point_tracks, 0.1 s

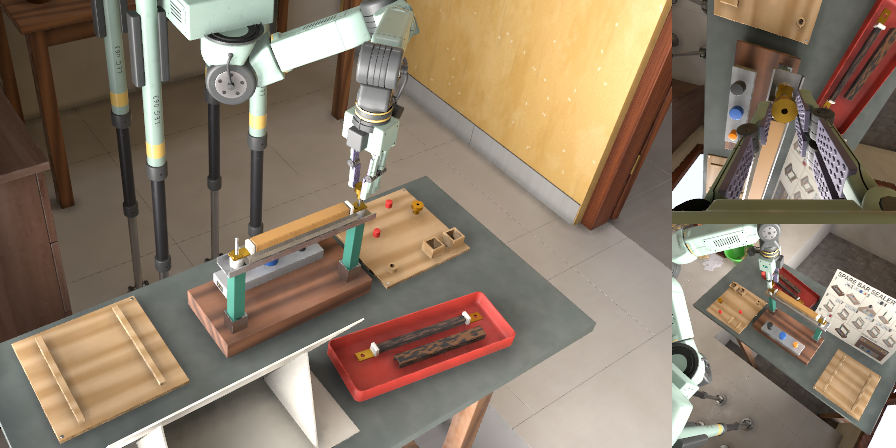R 49 -78 1413, -9 74 67, 77 48 -42, 25. Base. Camera 1166, 10 -74 -67
0: (369.6, 127.5, 1.333)
1: (352.0, 175.4, 1.423)
2: (371.2, 186.6, 1.404)
base: (0.000, 0.000, 0.000)

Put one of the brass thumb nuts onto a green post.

0: (369.2, 130.3, 1.337)
1: (352.7, 178.5, 1.426)
2: (369.7, 188.4, 1.409)
